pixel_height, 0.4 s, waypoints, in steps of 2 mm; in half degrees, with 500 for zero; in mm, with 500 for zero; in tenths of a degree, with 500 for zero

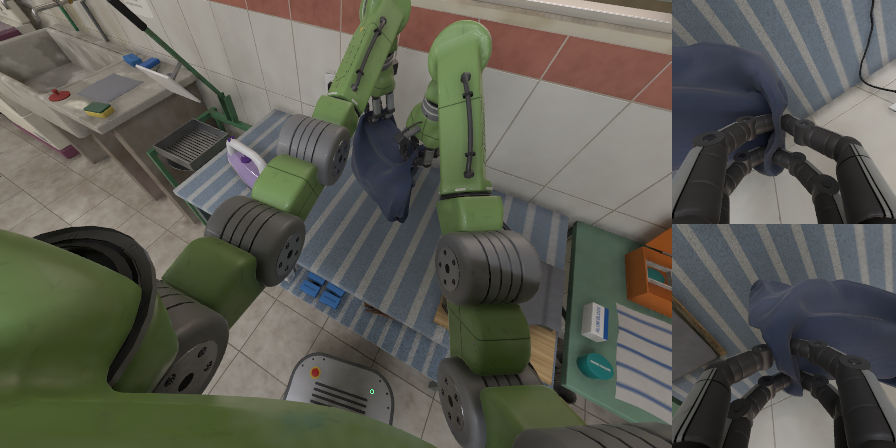R 193 416 467, 5 97 22, -57 -16 81, 0, tips 18 -5 144, 18 11 143, -18 16 145, -18 1 145. L 106 414 652, 7 96 26, -41 -21 89, 1, tips 19 3 143, 18 -14 143, -18 -22 146, -18 -6 143. Base. Camera 1541, 0 83 55, 100 0 0

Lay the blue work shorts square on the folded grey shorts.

R416157563t501524485i500466478m500461476r500536470 L373110564500500500499t500479487i500534480m500541477r500468474 B500500496
